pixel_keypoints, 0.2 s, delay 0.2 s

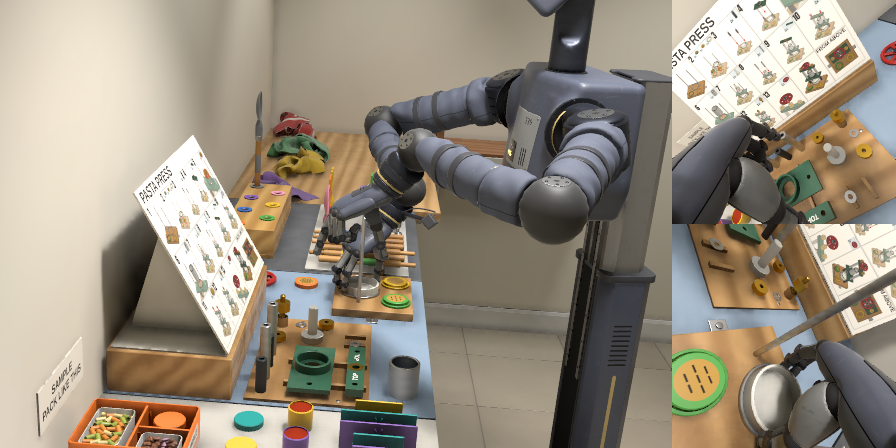R 50 122 1829, -13 89 43, -82 14 -55, 74, tips 15 2 124, 23 91 125, 6 90 125, -11 43 56, -22 42 51. L 25 49 1521, -6 95 31, 100 7 -3, 71, tips 15 12 123, 16 -105 124, 6 -44 75, -10 -40 66, -22 -39 60. Base. Camera 1521, 6 -95 -31

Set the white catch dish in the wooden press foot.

R531508500537578498508589502t500505500i500498500m500498500r500500500l500500500 L514452494530551499490547495t500484501i499517501m500500500r500500499l500500500 B500500500
